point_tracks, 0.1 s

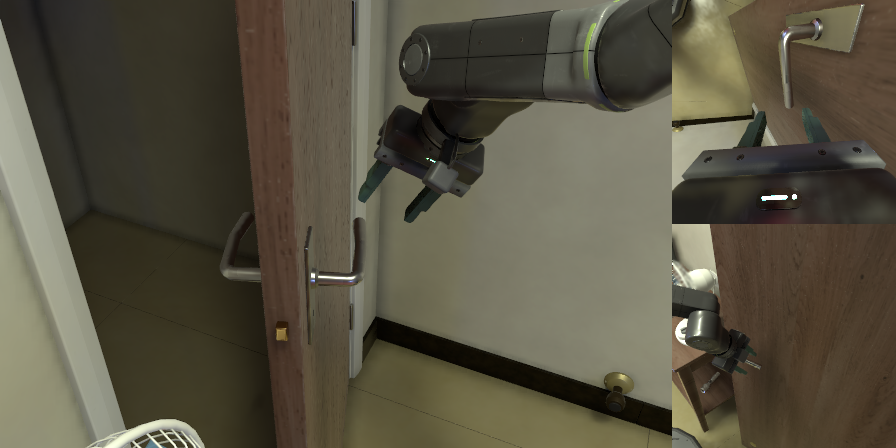R 65 -28 825, -40 54 74, -90 -39 -20, 52. Camera 1544, -1 -80 -60
0: (440.5, 136.6, 0.736)
1: (415.0, 211.6, 0.832)
2: (362.3, 187.8, 0.818)

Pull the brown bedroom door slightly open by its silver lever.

0: (479.9, 116.5, 0.711)
1: (464.2, 203.7, 0.810)
2: (380.1, 165.2, 0.788)
